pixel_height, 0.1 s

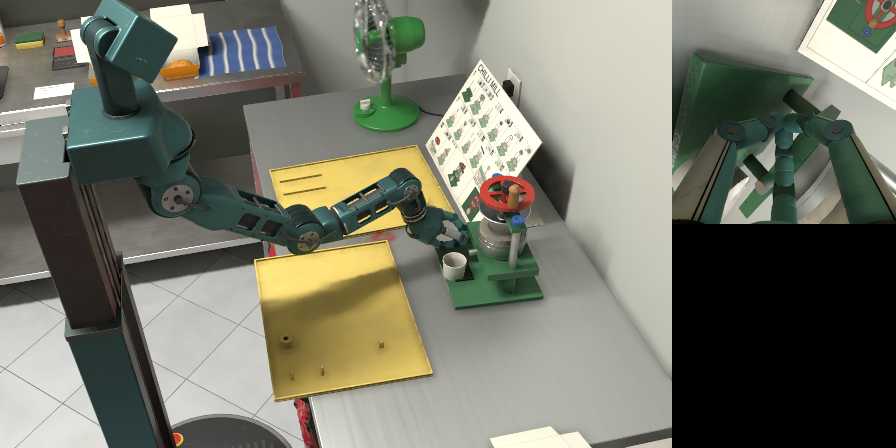R 262 1300 1474, 83 55 11, 54 -84 8, 0, tips 0 -8 153, 6 3 150, -5 3 152. Base. Camera 1356, -3 64 77, 100 4 0

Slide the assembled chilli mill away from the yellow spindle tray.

R475232070501503497500t500504498i500500500m502499498 B500500500
